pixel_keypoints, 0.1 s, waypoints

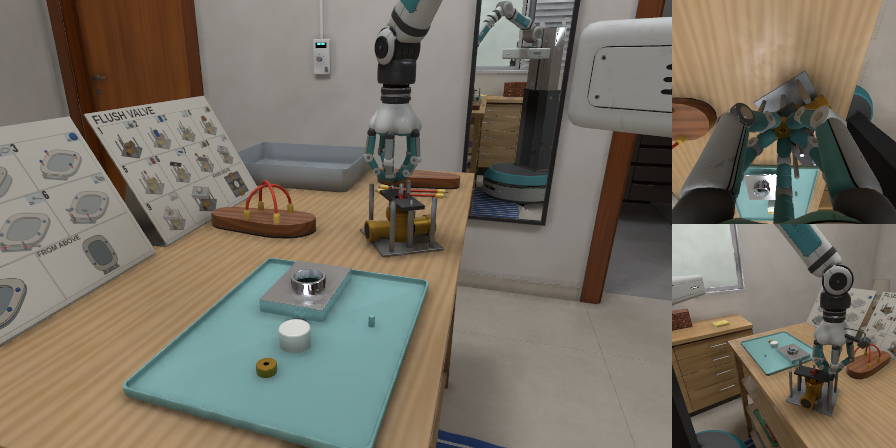R 120 -103 972, 1 94 35, 32 33 -89, 18, tips 0 -20 144, 17 -5 144, 9 12 143, -9 13 143, -17 -6 144. Base. Camera 372, -1 -94 -35

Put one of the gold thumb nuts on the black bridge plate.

R558345504553430496558433510t500508496i488502494m494494495r505493496l512500494 B500500500
